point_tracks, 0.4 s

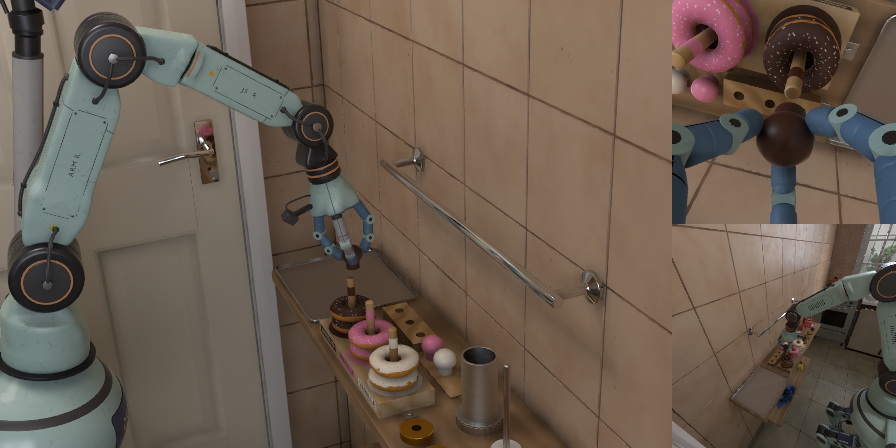R 27 50 1670, 30 88 37, -3 -38 93, 33, tips 0 -24 146, 22 12 147, -22 12 146. Base. Camera 903, -7 -91 -40
0: (329.6, 191.3, 1.626)
1: (350.9, 257.0, 1.645)
2: (349.5, 245.0, 1.694)
3: (0.000, -0.024, 0.146)
4: (0.022, 0.012, 0.147)
5: (-0.022, 0.012, 0.146)
base: (0.000, 0.000, 0.000)

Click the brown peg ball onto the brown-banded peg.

0: (329.7, 192.1, 1.626)
1: (350.2, 256.2, 1.653)
2: (349.2, 247.5, 1.688)
3: (0.000, -0.012, 0.141)
4: (0.007, 0.002, 0.139)
5: (-0.006, 0.005, 0.139)
